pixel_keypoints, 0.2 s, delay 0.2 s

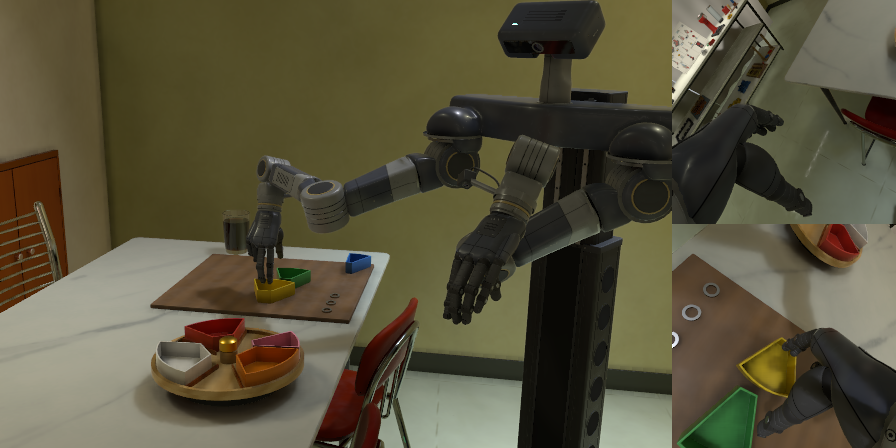R -155 105 1787, 6 87 50, -24 49 -84, 96, tips 14 -9 124, 24 102 125, 7 103 125, -10 40 66, -21 39 59. L 211 120 1097, -1 97 25, 71 -17 69, 96, tips 15 12 123, 21 -106 124, 4 -106 125, -12 -107 122, -28 -104 102. Base. Camera 627, 1 -97 -25

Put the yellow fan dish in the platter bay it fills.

R432504502444548502430586502t500500500i500499500m500500500r500500500l500500500 L641502500 B500500500
